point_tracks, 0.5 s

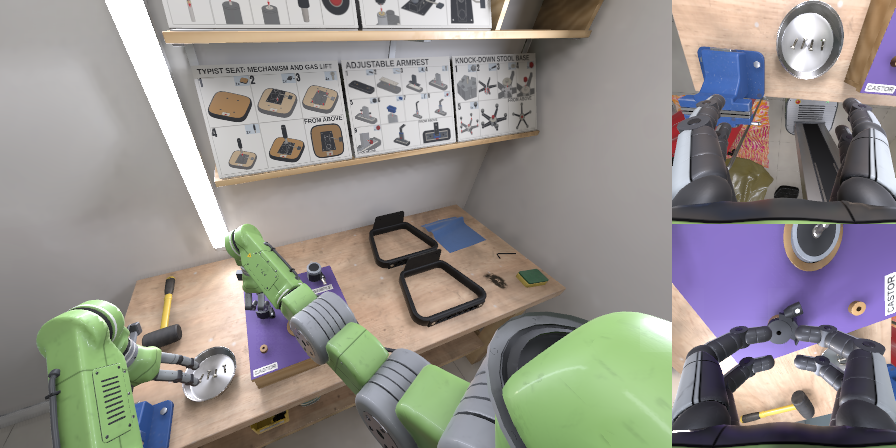R -232 243 781, 1 78 62, -3 62 -78, 22, tips 19 -19 130, 18 19 131, -18 19 130, -18 -19 131. L -396 364 542, 0 78 63, 92 -25 31, 126, tips 18 74 147, 18 -74 147, -18 -74 147, -18 74 147. Base. Camera 850, 0 -78 -63
0: (254.5, 274.4, 0.706)
1: (264.1, 293.3, 0.797)
2: (260.6, 304.7, 0.765)
3: (0.019, -0.019, 0.130)
4: (0.018, 0.019, 0.131)
5: (-0.018, 0.019, 0.130)
6: (-0.018, -0.019, 0.131)
10: (127.7, 364.7, 0.466)
11: (192.6, 372.6, 0.564)
12: (117.2, 402.7, 0.519)
13: (0.018, 0.074, 0.147)
14: (0.018, -0.074, 0.147)
15: (-0.018, -0.074, 0.147)
16: (-0.018, 0.074, 0.147)
base: (0.000, 0.000, 0.000)

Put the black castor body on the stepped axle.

0: (252.7, 274.2, 0.707)
1: (262.3, 292.7, 0.799)
2: (259.1, 304.2, 0.766)
6: (-0.018, -0.019, 0.130)
10: (127.8, 365.3, 0.464)
11: (193.0, 373.0, 0.563)
12: (117.2, 403.2, 0.517)
